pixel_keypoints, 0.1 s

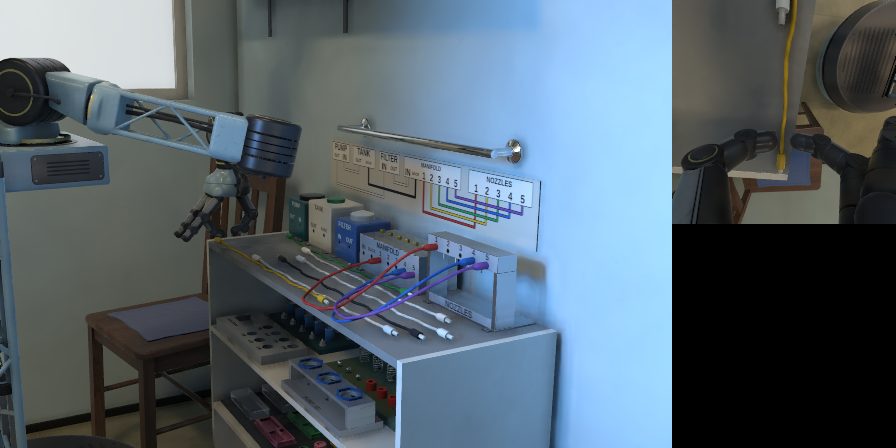R -280 28 2039, -2 98 20, -86 9 -51, 14, tips 0 -20 158, 30 125 157, 0 18 160, -30 122 159. Camera 491, 0 -98 -21

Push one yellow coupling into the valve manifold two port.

R391447502396514501387515503t500500500i500500500m500500500r500503497
